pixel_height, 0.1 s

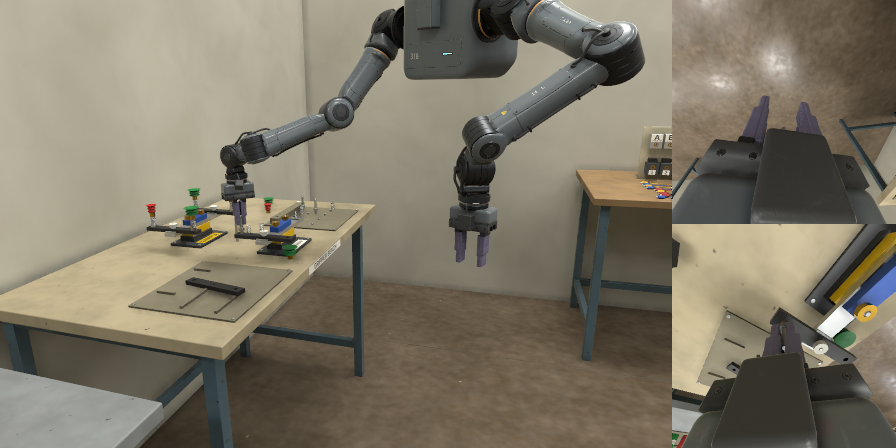R -318 428 1545, 1 100 -1, 90 0 44, 9. L 300 407 1089, 0 100 0, -77 0 64, 41. Base. Camera 544, -1 28 96, 100 3 0

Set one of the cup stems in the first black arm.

R240220114500500499491 L470257137 B500500500
